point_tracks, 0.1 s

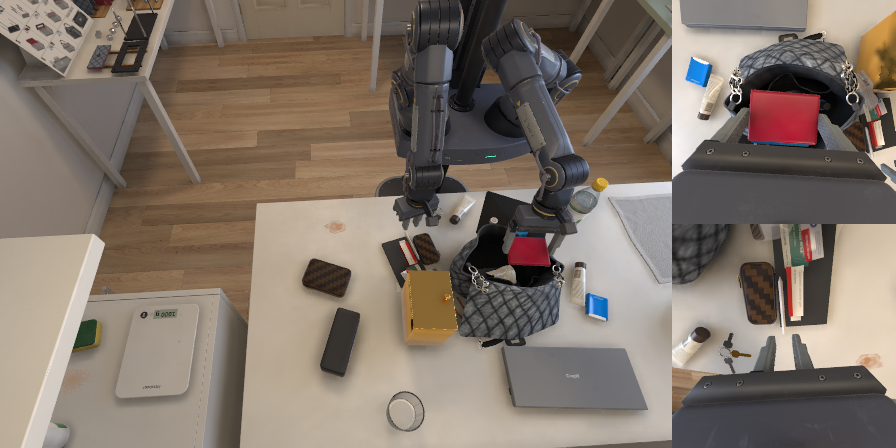R 217 0 1070, 2 53 85, -94 29 -16, 23. L 480 61 916, 2 75 66, -100 -4 7, 98. Base. Camera 1746, -1 -52 -85
0: (416.6, 198.7, 0.969)
1: (416.2, 220.8, 1.074)
2: (402.7, 225.0, 1.067)
10: (544.9, 210.4, 0.837)
11: (503.3, 246.6, 0.920)
12: (552.2, 248.7, 0.912)
base: (0.000, 0.000, 0.000)

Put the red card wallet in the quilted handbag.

0: (414.9, 198.8, 0.972)
1: (414.5, 220.6, 1.078)
2: (401.0, 224.6, 1.071)
10: (532.8, 211.6, 0.849)
11: (496.5, 250.6, 0.926)
12: (541.7, 246.3, 0.928)
